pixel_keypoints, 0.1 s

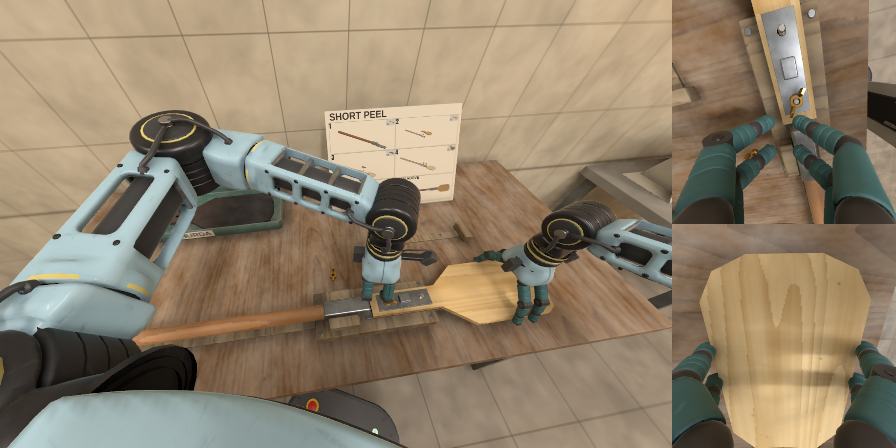R 390 147 529, 0 66 75, 14 75 -65, 112, tips 19 -74 125, 19 77 124, -19 78 123, -19 -75 125. L 80 127 472, 1 66 75, -10 75 -66, 17, tips 19 16 130, 19 -17 131, -19 -16 131, -19 18 131. Base. Head 17 49. Camera 1357, 0 -66 -75

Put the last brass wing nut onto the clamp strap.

R697551502647556502681634503t500532508i500459510m500456510r500526508 L526528536527590530516565530t499501501i500500500m500499500r500499500 B500500500
